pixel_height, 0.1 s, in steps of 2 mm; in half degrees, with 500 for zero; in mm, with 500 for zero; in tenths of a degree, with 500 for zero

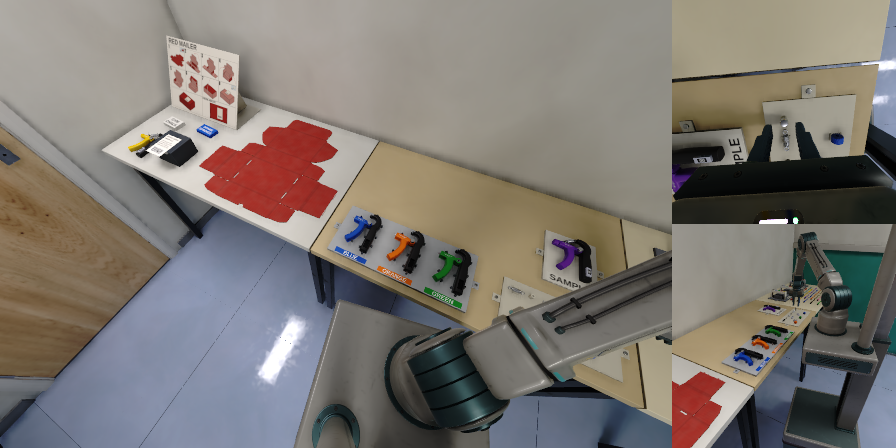R 744 684 139, 1 100 -1, -46 -1 -89, 32. Base. Camera 1563, 0 84 55, 100 0 0

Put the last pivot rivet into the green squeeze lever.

R617325432501500500496 B500500500
